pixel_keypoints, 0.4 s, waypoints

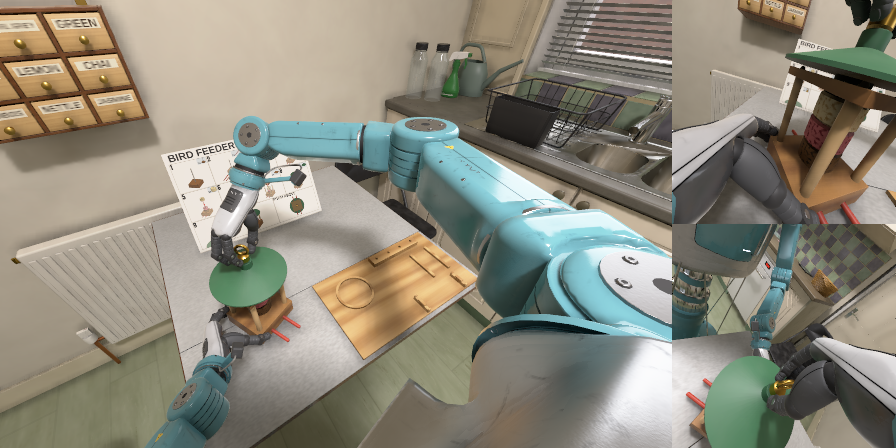R -183 59 545, -1 76 65, -55 54 -64, 21, tips 15 29 125, 21 65 126, 4 66 125. L -207 229 642, 46 -4 89, 84 36 -41, 96, tips 15 15 120, 22 -107 123, 4 -106 126. Base. Head -45 41. Camera 1367, 0 -76 -65

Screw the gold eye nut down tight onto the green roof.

R393472500411539490404548513t501508498i500492498m500498499 L366677501428663503395628499t499495501i497510503m500508501 B500500500 E501500
